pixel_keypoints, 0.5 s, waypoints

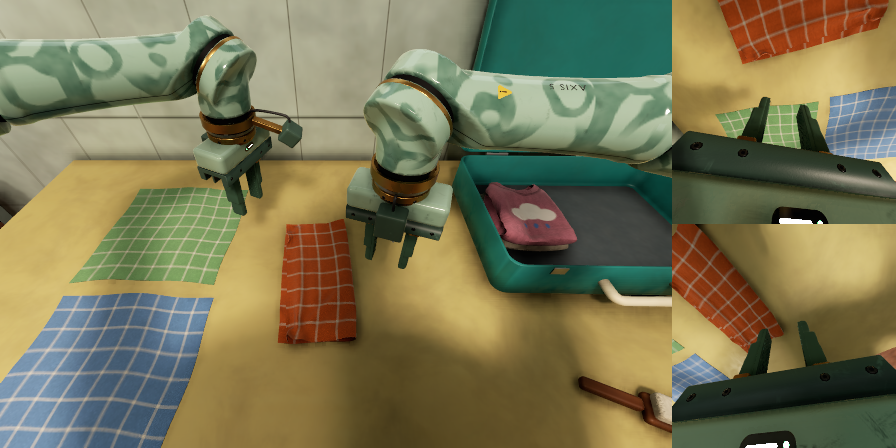R 71 41 416, 0 69 72, 94 24 -23, 36. L -147 -42 495, -4 68 73, -40 66 -64, 36. Base. Head 0 46. Camera 1257, 0 -69 -72

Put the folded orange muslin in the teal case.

R571422542545506554571542512 L392368466399485466414451474
